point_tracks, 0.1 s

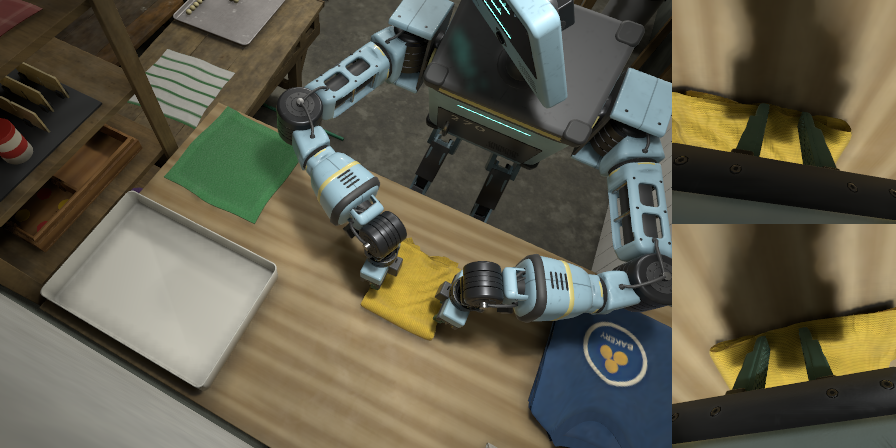R 102 125 1035, 5 51 86, 46 -78 43, 34. L 243 197 1006, -14 41 90, -47 77 -42, 34. Base. Camera 991, 4 -46 -89
0: (380.2, 253.5, 0.932)
1: (373.5, 286.0, 1.024)
2: (383.2, 266.9, 1.047)
10: (462.6, 295.6, 0.898)
11: (437.0, 319.4, 0.994)
12: (445.8, 299.3, 1.017)
base: (0.000, 0.000, 0.000)

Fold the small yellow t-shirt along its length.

0: (380.2, 253.9, 0.933)
1: (373.4, 286.2, 1.025)
2: (383.1, 267.1, 1.048)
10: (462.3, 295.6, 0.898)
11: (437.0, 319.5, 0.995)
12: (445.8, 299.3, 1.017)
